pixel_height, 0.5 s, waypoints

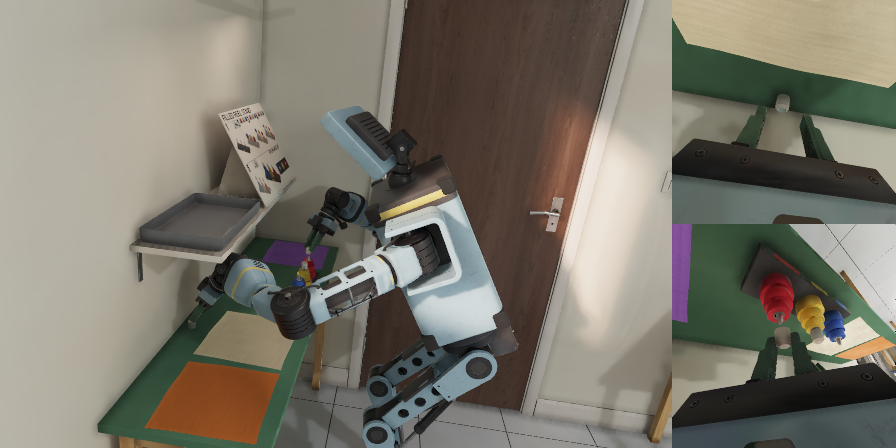R -39 662 1637, -41 84 -36, 65 0 -76, 20. L -346 749 1262, -51 85 12, -21 1 -98, 48. Base. Camera 804, 3 33 95, 100 -9 0

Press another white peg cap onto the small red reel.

R309247137500500500480 L197312055500500500500 B500500500
